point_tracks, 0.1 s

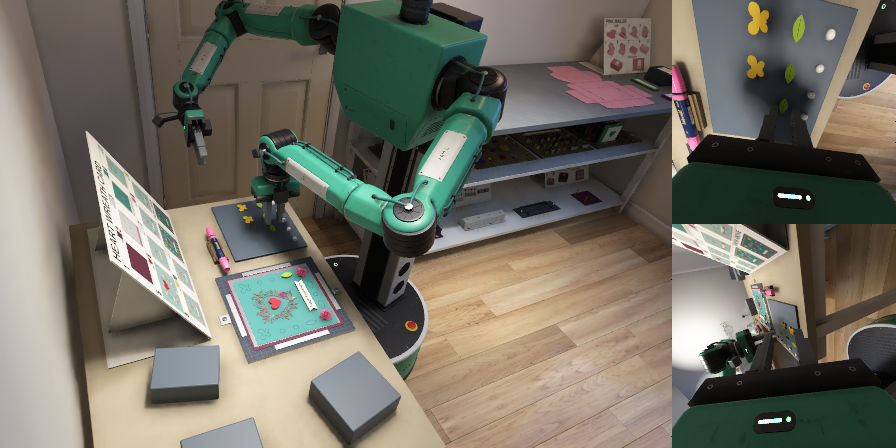R -366 -183 1318, 32 89 -33, -30 43 85, 31. L -159 -16 1230, -14 77 62, 89 -17 42, 20. Base. Camera 1666, 14 -78 -62
0: (191.6, 120.7, 1.358)
1: (202.1, 151.2, 1.296)
2: (200.9, 161.4, 1.340)
10: (275.8, 177.8, 1.156)
11: (280.1, 215.4, 1.238)
12: (265.3, 218.1, 1.222)
base: (0.000, 0.000, 0.000)

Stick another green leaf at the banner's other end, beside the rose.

0: (191.6, 120.7, 1.358)
1: (202.0, 151.2, 1.296)
2: (200.8, 161.4, 1.340)
10: (275.5, 179.0, 1.158)
11: (280.6, 216.4, 1.242)
12: (264.4, 219.3, 1.224)
